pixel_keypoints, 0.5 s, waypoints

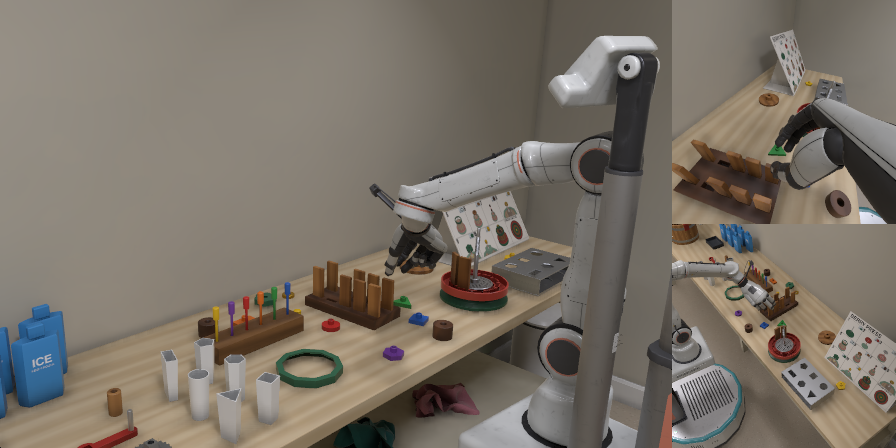R 153 105 1712, -37 74 56, 66 -22 72, 29, tips 21 41 177, 33 91 178, 9 92 178, -14 57 94, -30 55 84. Base. Camera 734, 2 -96 -29

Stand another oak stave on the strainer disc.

R572515497545573495557564498t500499501i500500500m500500500r500500500l500500500 B500500500
